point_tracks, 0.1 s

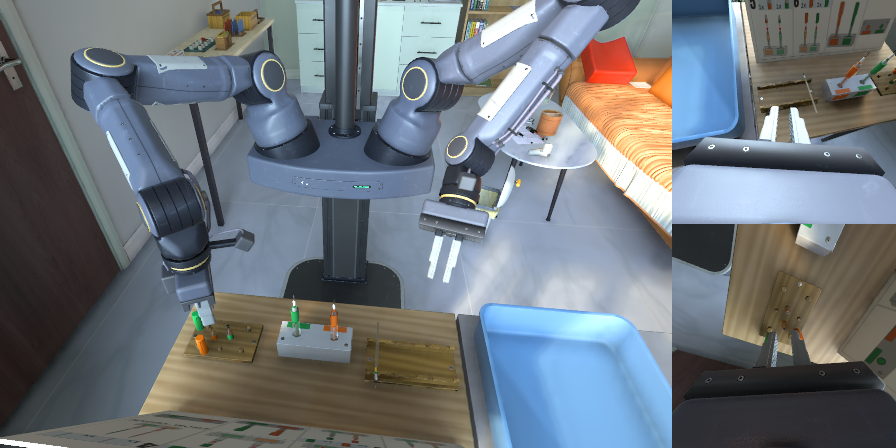R -221 151 676, 1 78 63, 33 59 -74, 19. L 180 86 684, -29 95 -16, -93 -23 29, 15. Base. Camera 1401, 0 -78 -62
0: (189.4, 260.5, 0.601)
1: (205.3, 302.5, 0.691)
2: (207.4, 319.7, 0.662)
10: (455.0, 207.6, 0.703)
11: (428.3, 269.8, 0.690)
12: (448.8, 275.3, 0.679)
base: (0.000, 0.000, 0.000)

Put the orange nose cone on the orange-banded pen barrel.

0: (190.1, 263.2, 0.603)
1: (204.6, 304.8, 0.693)
2: (208.0, 321.7, 0.665)
10: (454.9, 207.7, 0.703)
11: (428.3, 269.8, 0.690)
12: (448.8, 275.3, 0.679)
